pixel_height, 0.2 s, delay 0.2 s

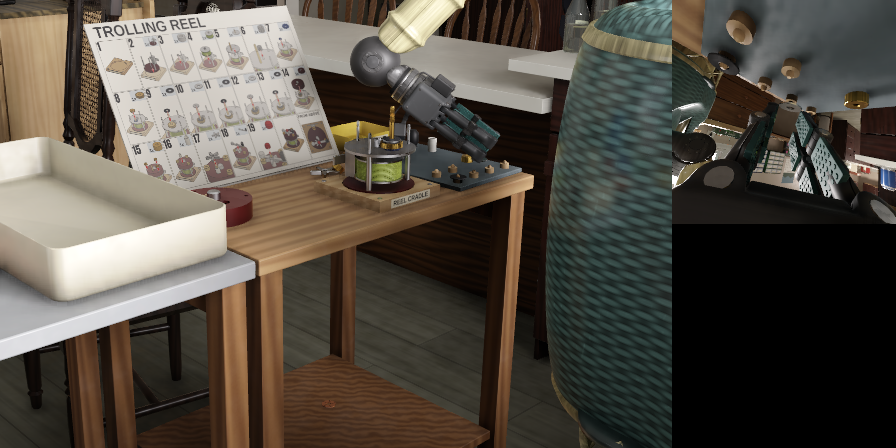R 254 413 1635, 80 56 -21, 26 -1 97, 27. Camera 473, 0 33 95, 100 -1 0

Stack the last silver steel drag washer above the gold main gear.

R491142060499500500498
